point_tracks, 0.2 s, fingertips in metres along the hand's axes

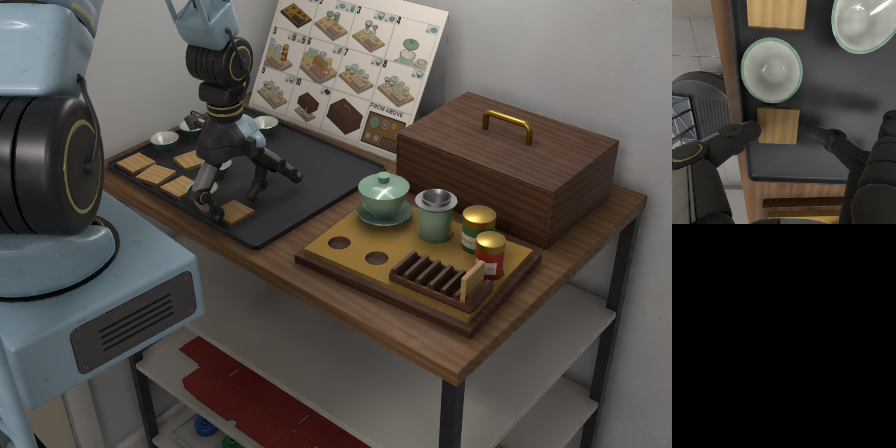R -180 -36 1526, 3 83 56, 68 -42 60, 57, tips 0 -42 166, 30 125 157, 0 39 167, -30 125 157. Base. Camera 838, -3 -83 -56
0: (228.0, 143.9, 1.459)
1: (218.0, 212.1, 1.503)
2: (250.4, 194.4, 1.549)
3 thumb: (0.000, -0.042, 0.166)
4 index: (0.030, 0.125, 0.157)
5 middle: (0.000, 0.039, 0.167)
6 ring: (-0.030, 0.125, 0.157)
base: (0.000, 0.000, 0.000)

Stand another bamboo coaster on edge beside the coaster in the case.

0: (233.6, 141.3, 1.467)
1: (223.3, 209.2, 1.511)
2: (255.7, 191.6, 1.557)
3 thumb: (0.000, -0.042, 0.165)
